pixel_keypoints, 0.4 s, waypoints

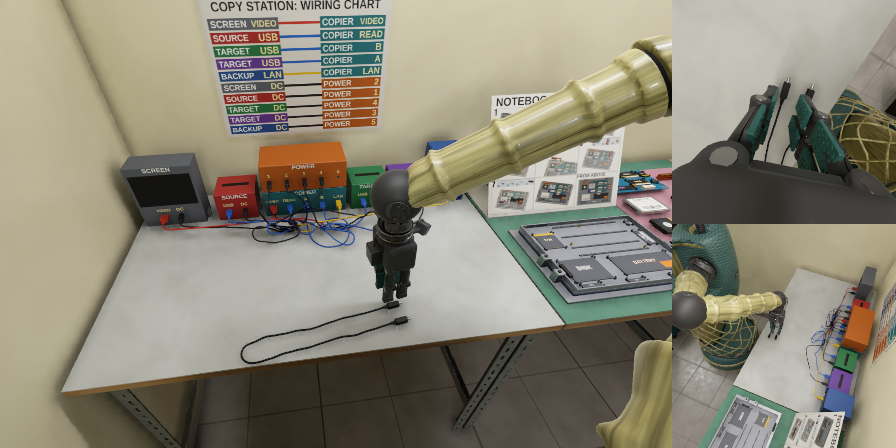R 114 129 679, 7 75 66, 28 62 -74, 26. Base. Head -18 40. Camera 1412, 0 -77 -64

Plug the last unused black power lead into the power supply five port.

R549563558543604550552629553 B500500500
